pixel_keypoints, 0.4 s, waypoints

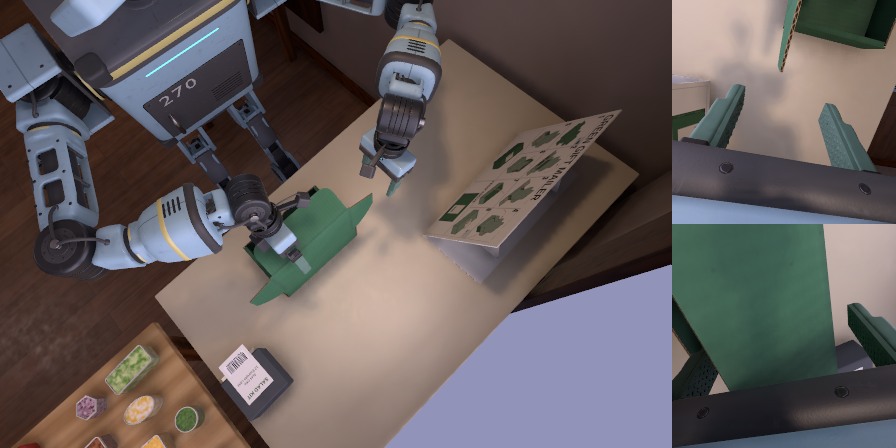R -103 59 885, 26 49 83, 62 58 -53, 109. L 96 -101 896, -8 44 90, -67 -69 28, 69. Base. Camera 1049, -9 -31 -95

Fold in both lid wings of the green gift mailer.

R415545460424538463453591493 L550405524524444507544472514 B500500500
